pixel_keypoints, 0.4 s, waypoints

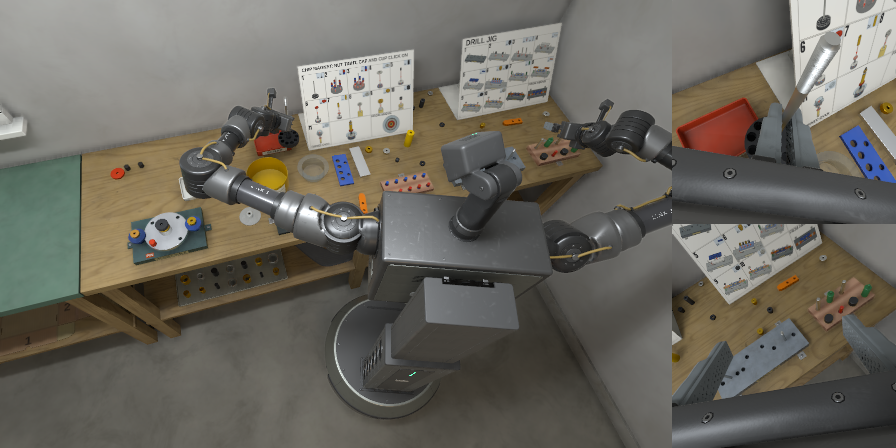R 719 -298 1211, 9 -36 93, 99 15 -4, 110. L -174 -378 1383, 28 -30 91, 91 38 -16, 7. Base. Camera 1244, 4 -48 -88

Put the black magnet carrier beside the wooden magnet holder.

R747365500 L477351498495353494492349494 B500500500
